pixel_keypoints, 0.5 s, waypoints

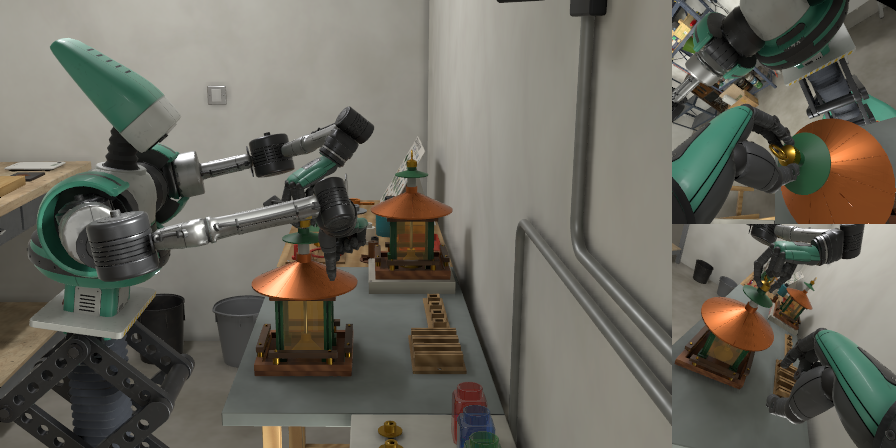R -3 71 1488, 1 83 55, 14 -55 83, 24, tips 15 20 124, 15 74 125, 6 43 74, -10 40 66, -21 39 59. L -67 -9 1727, -1 98 21, 96 -5 26, 20, tips 16 -29 125, 25 -64 125, 6 -63 125, -10 -42 56, -22 -42 51. Base. Camera 700, -1 -97 -23

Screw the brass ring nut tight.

R497473500496570499499545502t500500500i500499500m500500500r500500500l500500500 L466408499472493495460492505t499491498i499504499m500504499r500500500l500500500 B500500500
